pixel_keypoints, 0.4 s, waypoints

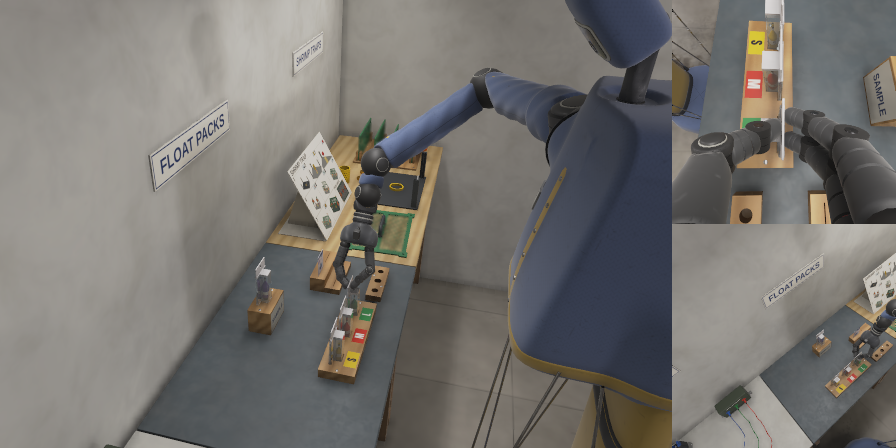R 42 171 1649, -20 98 -2, -96 -19 23, 0, tips 0 -13 176, 15 8 178, -15 9 178. Base. Camera 1103, 3 -87 -50

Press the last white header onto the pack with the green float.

R521524498518585498509582499t500493500i500507500m500507500 B500500500
